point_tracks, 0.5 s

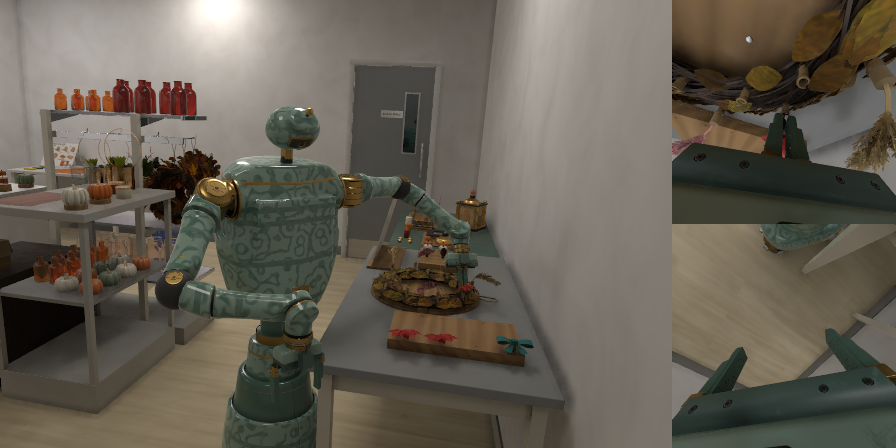R -95 403 1184, -4 98 22, 79 -10 60, 110. L 470 230 1816, -2 96 -29, 100 3 4, 6. Base. Camera 683, 4 -98 -22
0: (297.1, 343.7, 1.159)
1: (272.5, 397.8, 1.145)
2: (317.7, 381.6, 1.223)
10: (460.0, 253.6, 1.851)
11: (465.2, 285.2, 1.816)
12: (458.3, 285.0, 1.815)
base: (0.000, 0.000, 0.000)

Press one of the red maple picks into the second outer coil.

0: (297.1, 343.8, 1.158)
1: (272.5, 397.9, 1.145)
2: (317.7, 381.7, 1.223)
10: (459.6, 257.0, 1.854)
11: (464.7, 288.7, 1.819)
12: (458.0, 288.5, 1.818)
